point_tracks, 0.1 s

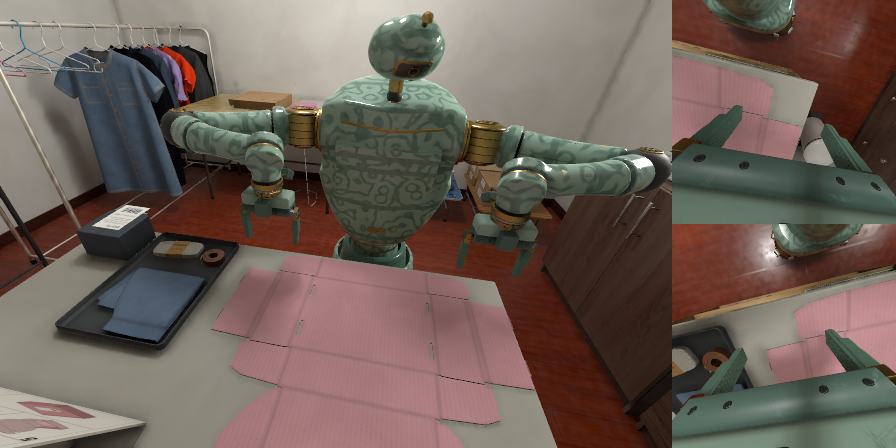R -158 28 746, -4 84 54, 98 13 -13, 110. L 343 96 679, -4 84 55, 98 13 -13, 110. Base. Camera 1266, 4 -84 -54
0: (267.1, 190.8, 0.681)
1: (246.2, 231.0, 0.754)
2: (296.4, 238.1, 0.737)
10: (505.3, 220.6, 0.614)
11: (517.6, 269.7, 0.671)
12: (457.1, 261.2, 0.688)
base: (0.000, 0.000, 0.000)

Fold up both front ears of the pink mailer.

0: (267.3, 192.0, 0.683)
1: (254.0, 233.0, 0.753)
2: (288.7, 237.9, 0.741)
10: (504.8, 221.5, 0.616)
11: (507.5, 269.1, 0.676)
12: (465.8, 263.2, 0.687)
